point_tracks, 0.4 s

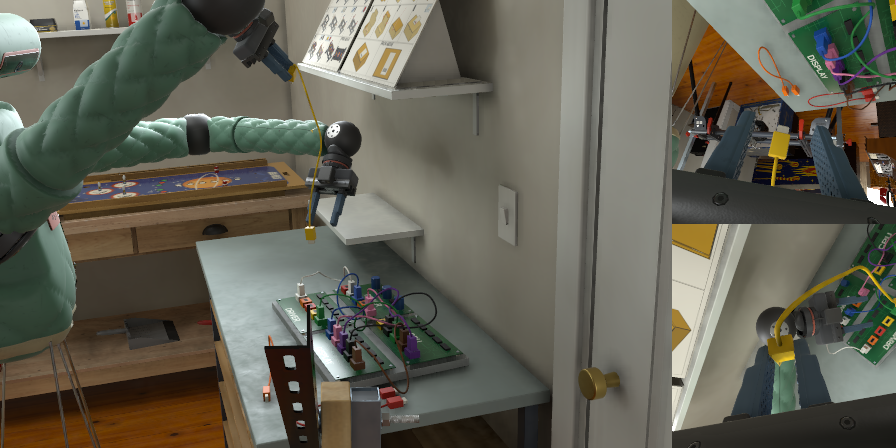R -104 -328 1639, 65 58 49, -29 78 -55, 19. L -31 -11 1741, -23 91 -34, 91 7 -42, 50. Base. Camera 745, -5 -96 -28
0: (247.1, 30.3, 1.580)
1: (289.3, 63.9, 1.650)
2: (283.4, 76.1, 1.629)
10: (333.5, 171.6, 1.782)
11: (335.1, 219.5, 1.727)
12: (307.5, 217.3, 1.756)
base: (0.000, 0.000, 0.000)

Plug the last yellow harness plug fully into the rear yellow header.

0: (247.1, 30.3, 1.581)
1: (287.9, 66.8, 1.645)
2: (284.8, 73.2, 1.634)
10: (329.1, 176.7, 1.757)
11: (331.8, 225.4, 1.701)
12: (303.5, 223.4, 1.728)
